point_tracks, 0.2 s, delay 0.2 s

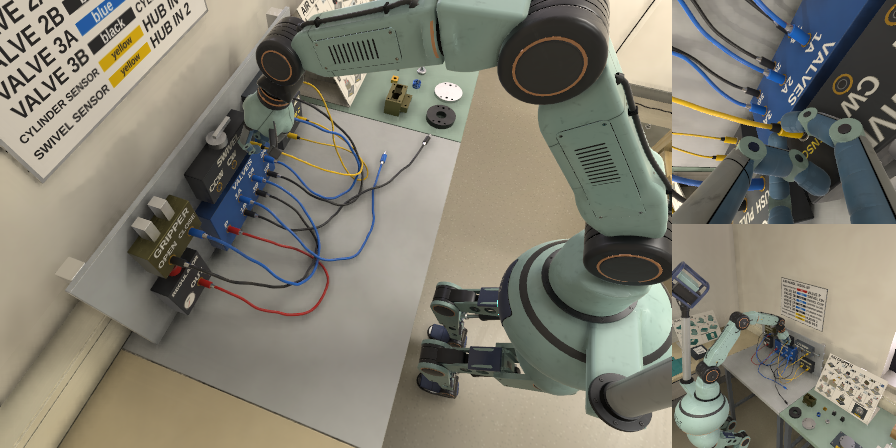R -159 -164 776, -35 37 86, -87 -46 -15, 18, tips 0 28 101, 11 -1 142, -11 -1 142. Base. Camera 787, 1 -51 -86
0: (269.5, 106.9, 0.672)
1: (266.4, 148.2, 0.779)
2: (249.9, 139.3, 0.773)
3: (0.000, 0.028, 0.101)
4: (0.011, -0.001, 0.142)
5: (-0.011, -0.001, 0.142)
base: (0.000, 0.000, 0.000)

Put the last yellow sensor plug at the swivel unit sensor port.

0: (274.2, 109.5, 0.673)
1: (266.5, 148.6, 0.779)
2: (251.8, 140.0, 0.772)
4: (-0.008, 0.000, 0.132)
5: (0.009, 0.000, 0.132)
